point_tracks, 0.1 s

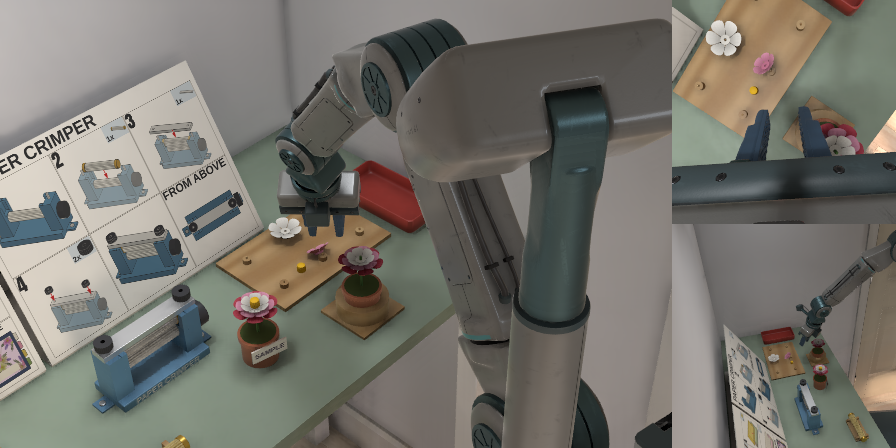R -15 4 1643, 9 50 86, 99 2 -11, 28. Camera 1158, -4 -78 -62
0: (316.7, 182.5, 1.540)
1: (308.6, 225.7, 1.646)
2: (341.4, 226.3, 1.641)

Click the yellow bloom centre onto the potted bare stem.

0: (303.1, 191.1, 1.583)
1: (292.4, 234.9, 1.686)
2: (324.5, 233.9, 1.685)
